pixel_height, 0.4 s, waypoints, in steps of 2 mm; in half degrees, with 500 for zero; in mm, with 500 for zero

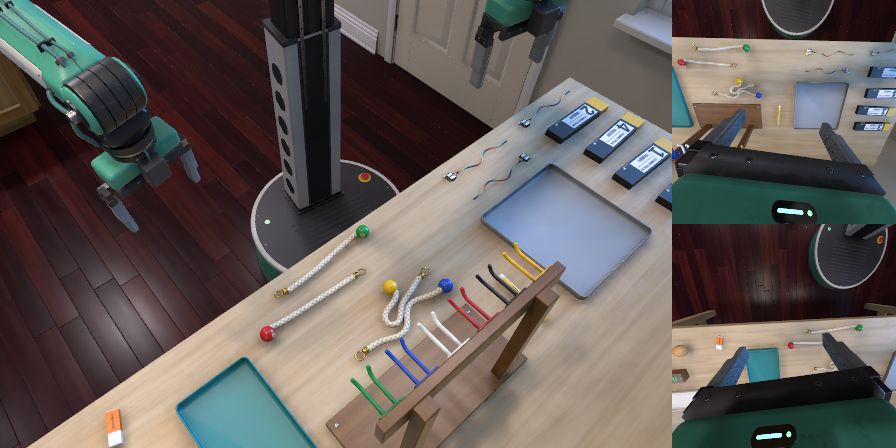R -269 607 513, 4 100 8, 66 -8 74, 110. L 260 489 675, 0 100 0, 86 0 51, 110. Camera 1764, 0 80 61, 100 1 0

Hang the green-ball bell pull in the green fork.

R227222526502454495500 L507065638500500500500
